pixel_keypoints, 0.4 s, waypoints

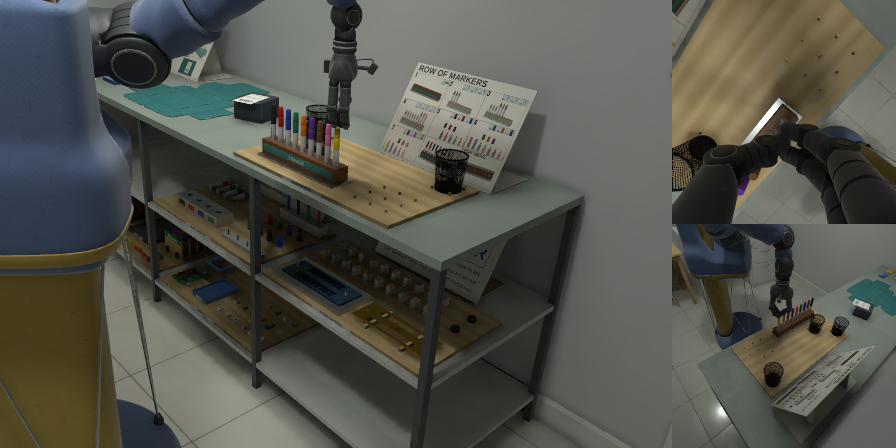R 12 -266 1668, -5 90 43, -20 42 -89, 0, tips 0 -4 173, 15 4 177, -15 4 175. Base. Camera 1462, 4 -90 -43

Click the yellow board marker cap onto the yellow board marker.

R507263495505331498503336491t500480502i500519501m500517502 B500500500
